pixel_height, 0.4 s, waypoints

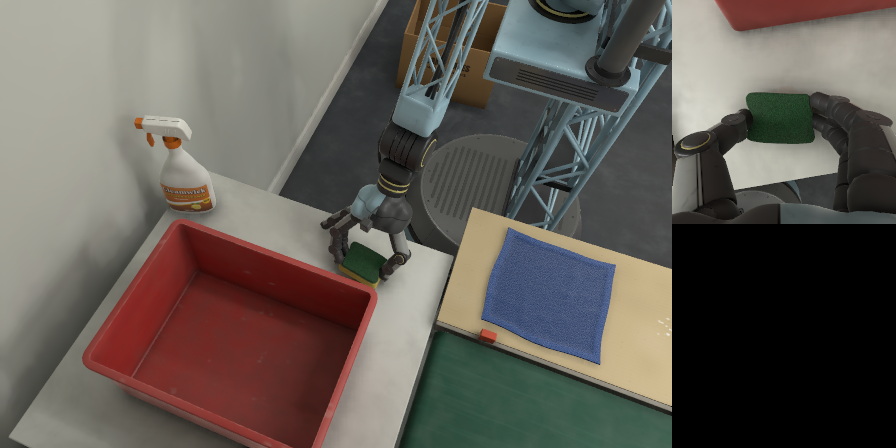R 93 984 554, -23 91 -36, -83 1 55, 73, tips 0 -53 176, 30 42 178, 0 44 178, -30 117 164. Camera 1014, 3 84 54, 100 -3 0

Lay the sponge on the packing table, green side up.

R349270030500500500485t500504500i500498500m500495500r500501499
